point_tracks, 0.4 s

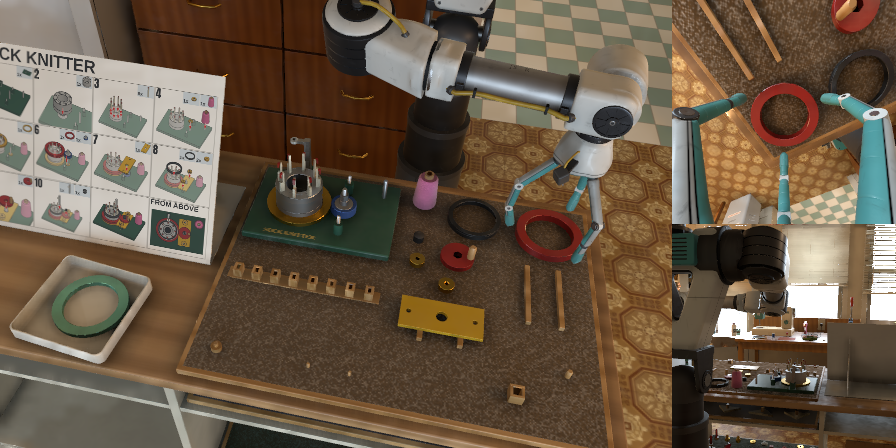R 367 5 1042, -4 69 72, -32 -70 64, 126, tips 0 -69 199, 60 35 200, -60 35 200. Base. Camera 1583, 4 -69 -72
0: (574.2, 173.3, 0.955)
1: (576.1, 257.6, 0.995)
2: (528.8, 197.4, 1.089)
3: (0.000, -0.069, 0.199)
4: (0.060, 0.035, 0.200)
5: (-0.060, 0.035, 0.200)
base: (0.000, 0.000, 0.000)

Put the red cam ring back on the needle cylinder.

0: (570.7, 180.5, 0.966)
1: (572.8, 263.6, 1.006)
2: (526.2, 203.4, 1.100)
3: (0.000, -0.070, 0.199)
